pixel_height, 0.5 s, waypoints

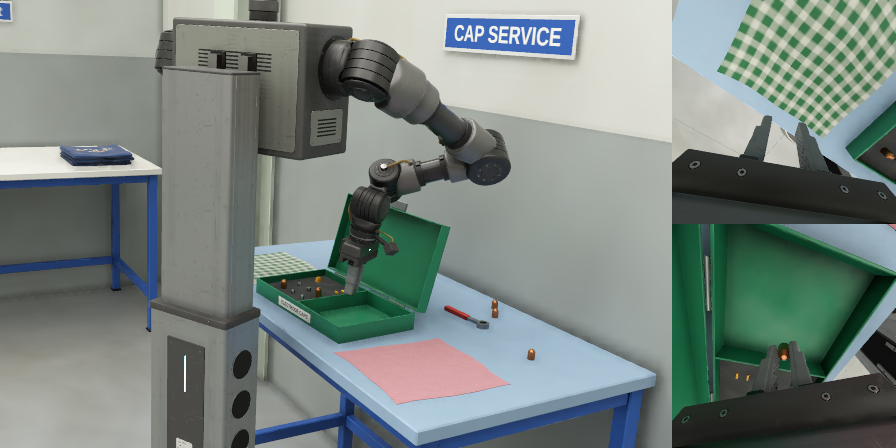R 68 579 1804, -14 99 8, -46 0 -89, 15. L -261 552 2133, 0 100 0, 80 0 -59, 33. Base. Camera 659, 1 23 97, 100 -5 0

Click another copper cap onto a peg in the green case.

R313267089494460483485 L229234107 B500500500
